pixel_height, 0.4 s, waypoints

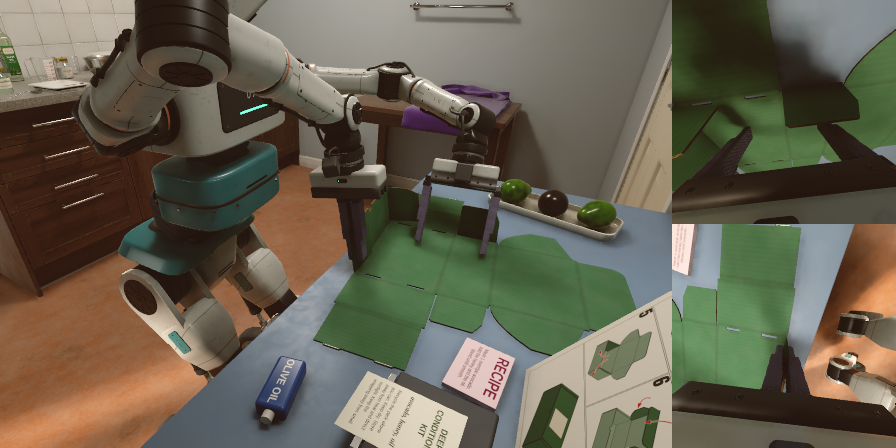R 45 402 627, 15 99 -8, -90 17 39, 7. L 242 419 694, -20 86 -46, 92 0 -39, 120. Base. Camera 438, 0 48 88, 100 -1 0

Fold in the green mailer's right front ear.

R358248039501497498517 L447248004500498500501 B500500500
